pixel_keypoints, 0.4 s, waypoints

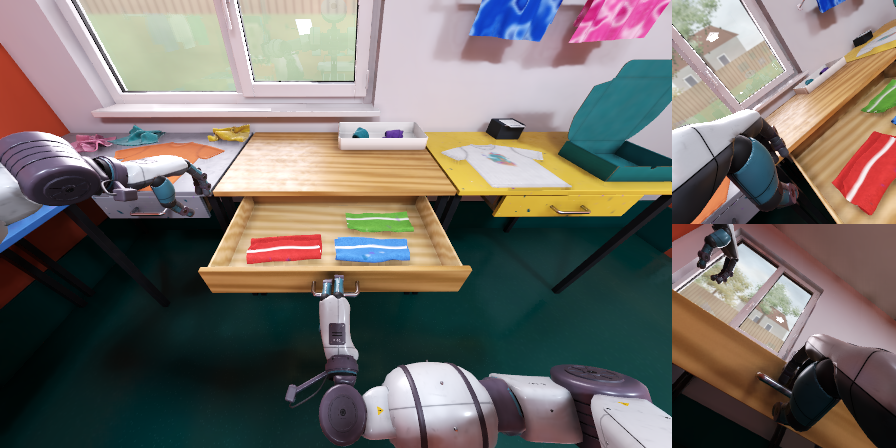R -9 187 598, 0 -17 99, 1 -99 -17, 29, tips 22 33 153, 30 83 154, 6 82 154. L -363 -62 579, 7 51 86, -25 84 -48, 46, tips 21 -24 153, 30 -92 155, 6 -91 154. Base. Head 0 42. Camera 1220, 0 -74 -67

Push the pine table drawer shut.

R495643500496612499496593501t500504500i500497500m500492500 Lt500500500i500499500m500499500 B500500500
